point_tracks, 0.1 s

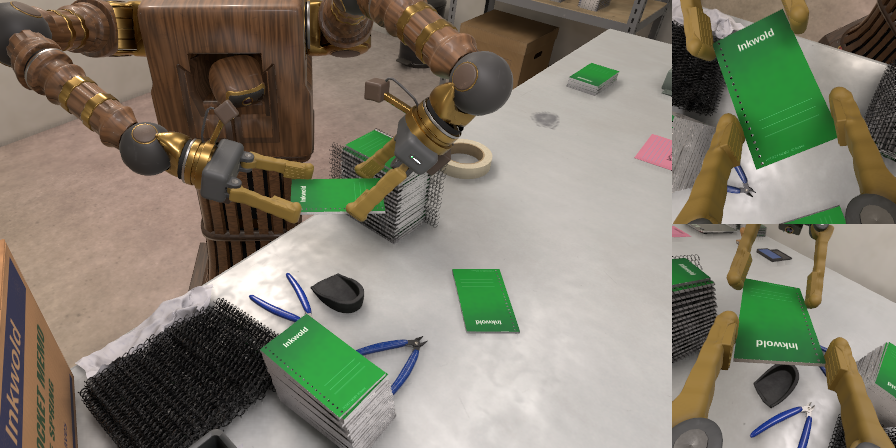R -54 -46 753, 96 27 4, -15 63 -76, 77. L 39 -49 753, -61 54 57, 15 -63 76, 77. Camera 1367, 0 -77 -64
0: (210.6, 165.8, 0.748)
1: (302.1, 169.9, 0.790)
2: (288.0, 211.3, 0.716)
10: (424.8, 131.9, 0.684)
11: (366.8, 167.9, 0.790)
12: (358.9, 209.0, 0.716)

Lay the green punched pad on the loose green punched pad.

0: (211.1, 165.0, 0.748)
1: (304.2, 165.1, 0.798)
2: (286.1, 216.4, 0.707)
10: (424.7, 131.9, 0.685)
11: (366.3, 169.8, 0.786)
12: (359.2, 206.7, 0.721)
